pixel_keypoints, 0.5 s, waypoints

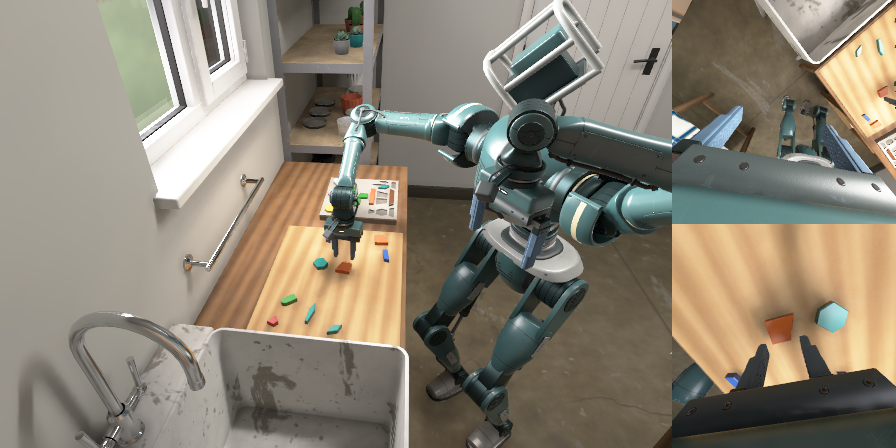R 26 94 1280, 4 81 59, -95 -15 27, 44. L 283 29 697, 3 81 58, -44 -51 74, 110. Base. Camera 887, -3 -81 -58

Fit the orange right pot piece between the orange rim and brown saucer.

R506503498517551498498546497 L678433500 B500500500
